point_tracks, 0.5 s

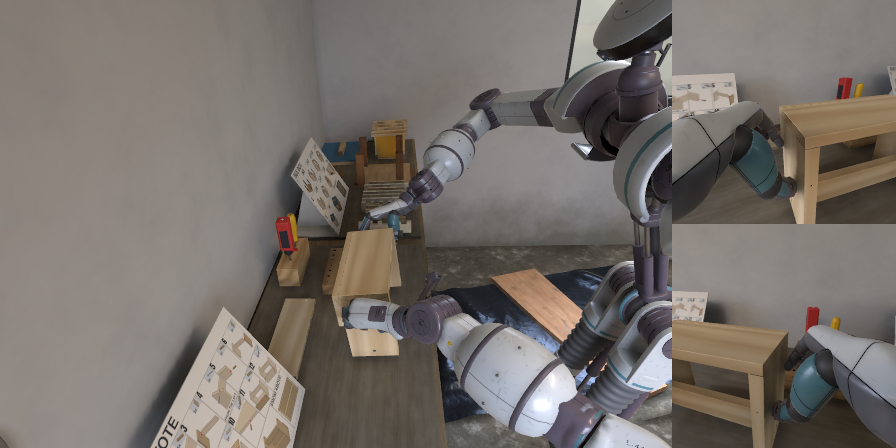R 117 75 1323, -21 98 -3, -98 -20 8, 38, tips 17 18 153, 21 98 155, 8 54 93. L 70 238 1046, -4 44 90, 98 18 -4, 39, tips 18 -17 153, 21 -97 155, 8 -54 93. Base. Camera 1704, -9 -87 -49
0: (381.5, 209.0, 1.326)
1: (382.9, 249.4, 1.320)
2: (364.2, 245.5, 1.325)
3: (0.017, 0.018, 0.153)
4: (0.021, 0.098, 0.155)
5: (0.008, 0.054, 0.093)
10: (369.9, 309.0, 0.938)
11: (376.1, 324.3, 1.045)
12: (352.1, 319.6, 1.047)
13: (0.018, -0.017, 0.153)
14: (0.021, -0.097, 0.155)
15: (0.008, -0.054, 0.093)
base: (0.000, 0.000, 0.000)

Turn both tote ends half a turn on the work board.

0: (369.7, 208.3, 1.314)
1: (382.6, 247.2, 1.297)
2: (363.0, 248.7, 1.309)
3: (0.036, 0.016, 0.153)
4: (0.024, 0.096, 0.156)
10: (356.2, 302.2, 0.949)
11: (377.0, 315.1, 1.048)
12: (353.6, 315.8, 1.060)
13: (0.037, -0.018, 0.153)
14: (0.024, -0.096, 0.155)
15: (0.009, -0.054, 0.093)
